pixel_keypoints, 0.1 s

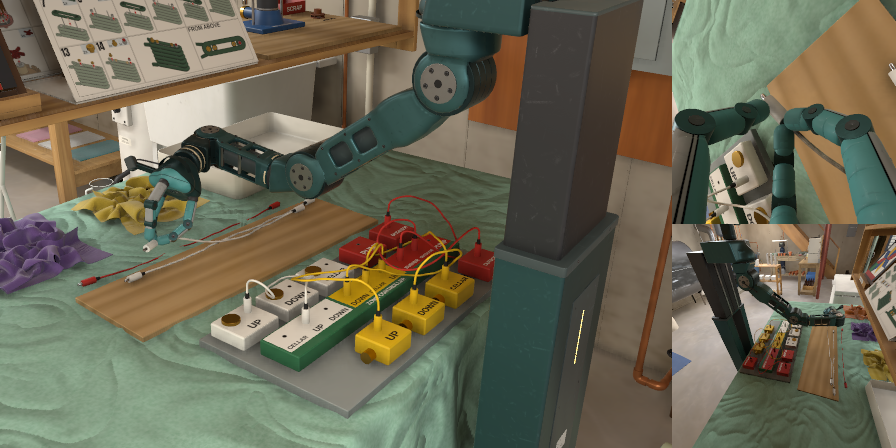R -333 25 1434, -27 92 -30, 24 37 90, 11, tips 0 -23 152, 8 5 149, -8 5 149. Base. Camera 1549, 2 -91 -42

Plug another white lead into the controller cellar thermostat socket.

R341417494318501497323507490t500500500i488494492m513493491 B500500500
